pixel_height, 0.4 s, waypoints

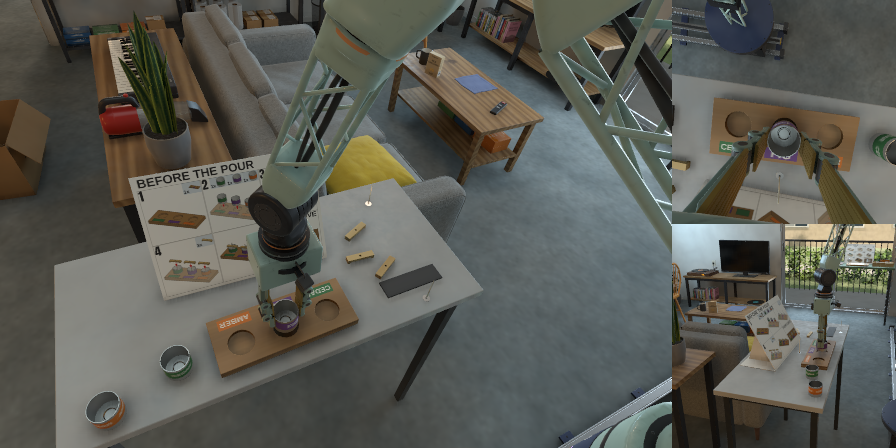R -46 789 460, 0 100 0, -90 0 -43, 56. Base. Camera 872, 6 73 68, 100 -8 0

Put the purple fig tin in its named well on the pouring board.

R284310082499500500490 B500500500
